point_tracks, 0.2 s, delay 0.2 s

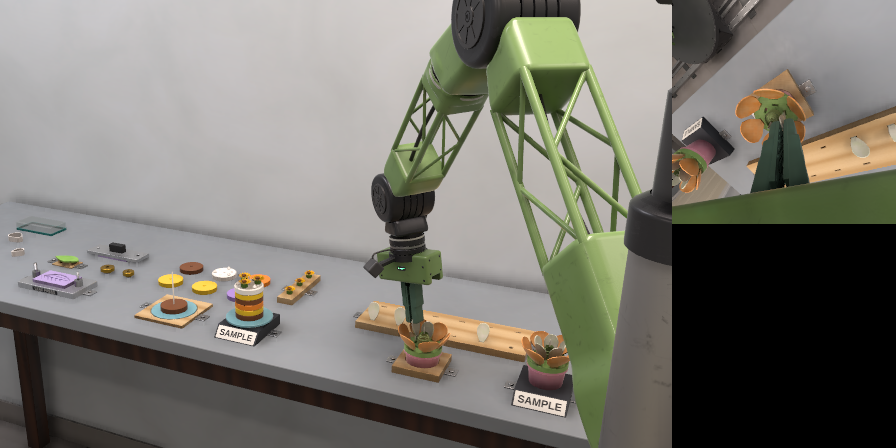R 145 183 1385, 11 97 21, -74 -6 67, 3. Base. Camera 695, 2 -95 -32
0: (408.2, 260.2, 1.360)
1: (419.5, 324.4, 1.378)
2: (409.3, 322.6, 1.393)
base: (0.000, 0.000, 0.000)

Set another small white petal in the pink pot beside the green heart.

0: (407.3, 264.7, 1.364)
1: (418.5, 328.6, 1.381)
2: (409.7, 327.1, 1.395)
